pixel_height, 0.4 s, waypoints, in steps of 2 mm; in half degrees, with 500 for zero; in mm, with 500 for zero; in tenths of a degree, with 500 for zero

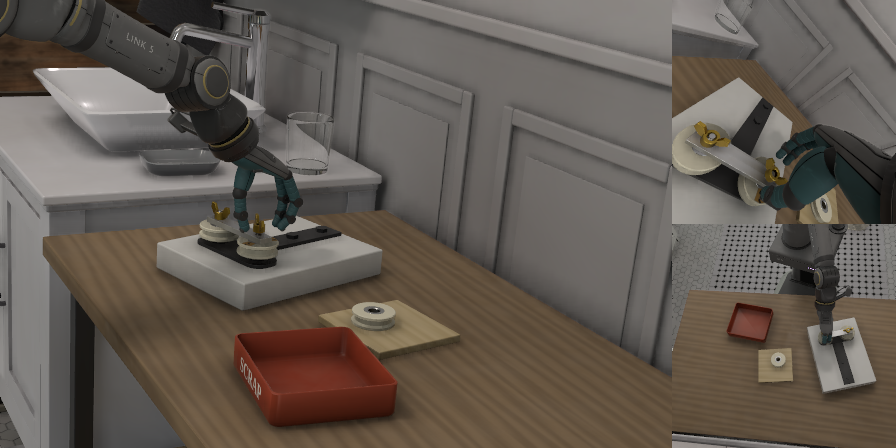R -62 444 1398, 0 100 0, 87 0 50, 37, tips 13 14 104, 20 64 106, 5 65 105. Base. Camera 1390, 2 30 95, 100 -8 0

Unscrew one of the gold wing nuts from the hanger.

R260221473500500500494t500505500i500494500m500495500 B500500500
